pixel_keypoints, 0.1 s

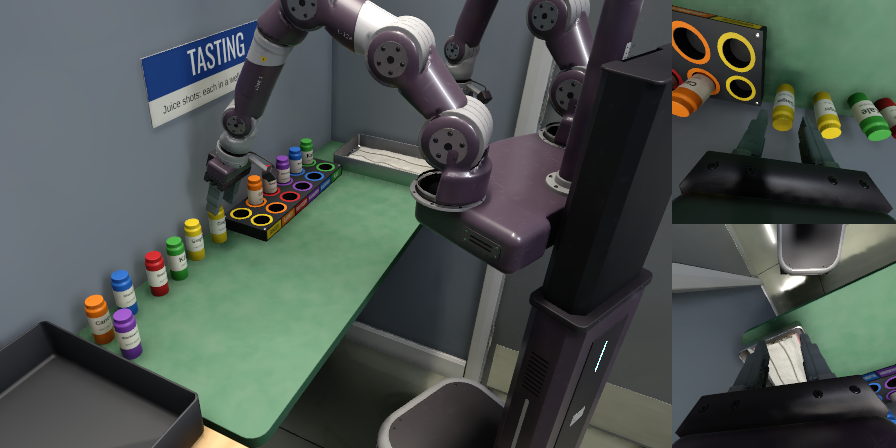R 287 -219 1377, -1 84 54, -67 39 -63, 44. L -250 -47 1178, -32 70 64, -46 47 -75, 44. Base. Camera 706, 2 -84 -54

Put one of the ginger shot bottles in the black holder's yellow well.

R618301500 L395409508374482507393462507 B500500500
